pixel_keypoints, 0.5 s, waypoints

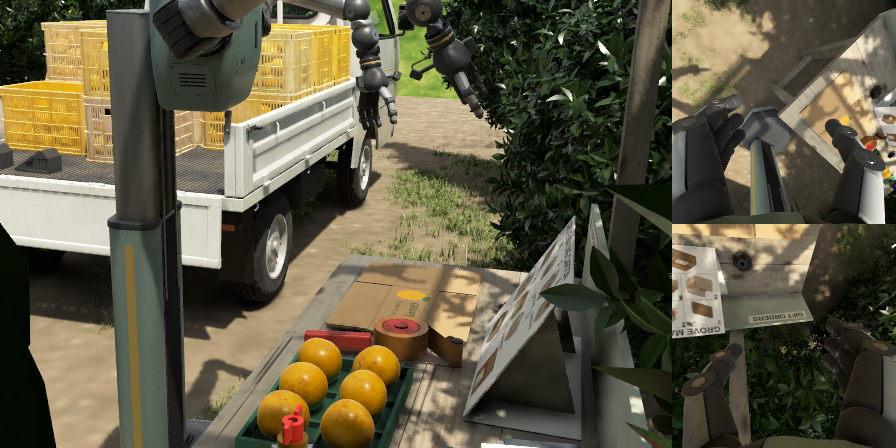R 303 -267 1711, 52 77 37, 6 -47 88, 96, tips 0 -59 145, 23 55 146, 0 55 146, -23 55 146. L 128 -290 2201, 20 97 11, 47 0 -88, 97, tips 0 59 146, 23 -55 147, 0 -55 147, -23 -55 147. Base. Camera 683, 3 -96 -28

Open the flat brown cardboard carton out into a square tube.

R625291450674351434671324434t500505500i500498500m500498500r500498500 L542308475573360481541380461t500495499i500502500m500502500r500502500 B500500500
